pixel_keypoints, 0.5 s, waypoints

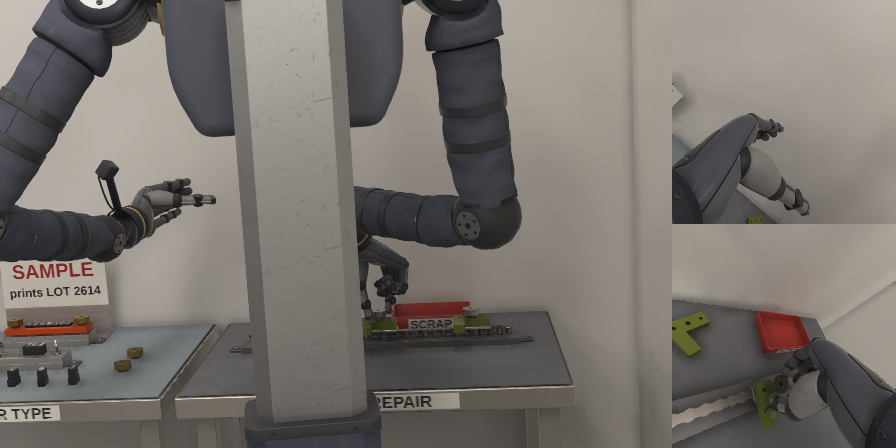R 72 143 1890, 6 98 17, 74 -16 65, 16, tips 15 25 124, 15 69 125, 6 43 74, -10 40 66, -21 39 59. L -235 -52 1882, 89 -19 42, 46 23 -86, 96, tips 15 12 123, 21 -106 124, 4 -106 125, -13 -107 122, -28 -104 102. Camera 527, -6 -98 -17

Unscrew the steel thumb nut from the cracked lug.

R536521500535628501547622499t500506500i501493499m500500500r500500500l500500499 L291471500
